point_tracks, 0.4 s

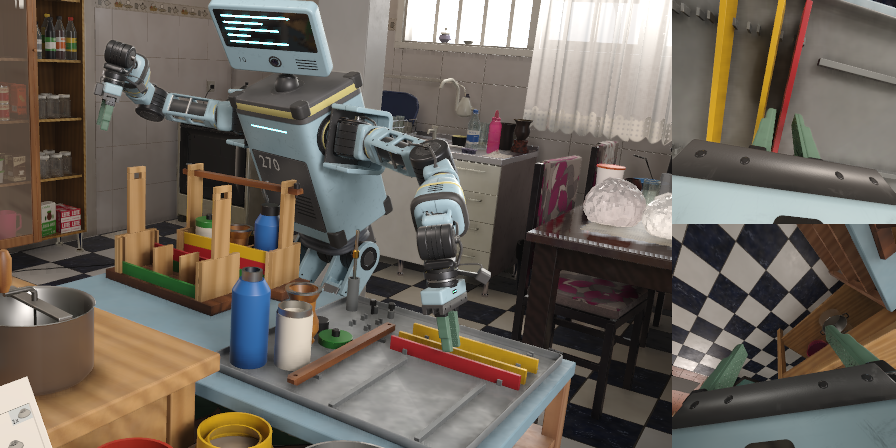R -686 -295 2132, -29 95 13, 38 24 -89, 110. L 232 241 1464, 15 98 9, -57 16 -81, 24. Base. Camera 1397, 7 -97 -23
0: (111.8, 83.0, 2.116)
1: (99.7, 120.2, 2.190)
2: (103.7, 125.3, 2.074)
10: (441.8, 284.1, 1.453)
11: (445.0, 345.4, 1.446)
12: (454.5, 339.0, 1.481)
base: (0.000, 0.000, 0.000)

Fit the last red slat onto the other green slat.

0: (111.8, 83.0, 2.116)
1: (99.7, 120.3, 2.190)
2: (103.7, 125.4, 2.074)
10: (443.6, 295.8, 1.454)
11: (446.9, 357.1, 1.447)
12: (456.3, 350.5, 1.483)
